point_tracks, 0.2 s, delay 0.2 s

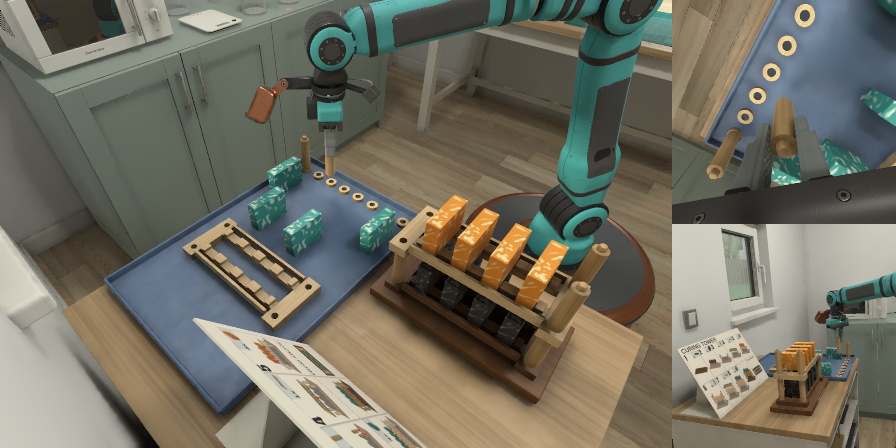R -13 -167 875, 0 71 71, 5 70 -71, 21. Camera 1436, -1 -71 -70
0: (328.1, 94.9, 0.791)
1: (328.6, 141.2, 0.890)
2: (329.4, 151.8, 0.861)

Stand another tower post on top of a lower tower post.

0: (350.7, 94.6, 0.690)
1: (349.3, 150.0, 0.782)
2: (350.3, 156.0, 0.767)
